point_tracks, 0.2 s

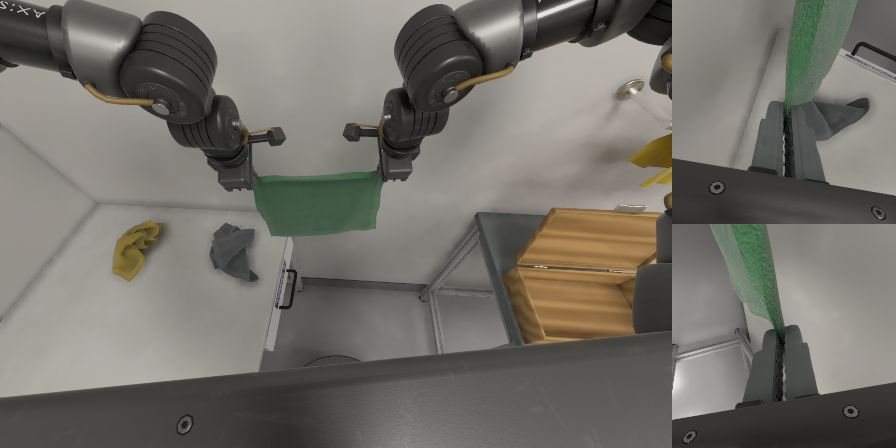R 106 -122 560, -3 19 98, -7 -98 19, 5. L -187 -103 547, -3 19 98, 7 98 -19, 4. Base. Head -5 55. Camera 1531, 0 -57 -82
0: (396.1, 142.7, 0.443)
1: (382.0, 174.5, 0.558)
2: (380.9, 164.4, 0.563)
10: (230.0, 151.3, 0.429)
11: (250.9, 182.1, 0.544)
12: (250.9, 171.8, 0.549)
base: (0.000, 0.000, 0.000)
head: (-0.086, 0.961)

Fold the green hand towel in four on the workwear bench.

0: (395.8, 142.6, 0.443)
1: (381.8, 174.4, 0.558)
2: (380.7, 164.4, 0.563)
10: (229.5, 151.5, 0.429)
11: (250.5, 181.3, 0.545)
12: (250.5, 172.8, 0.549)
base: (0.000, 0.000, 0.087)
head: (-0.084, 0.960)
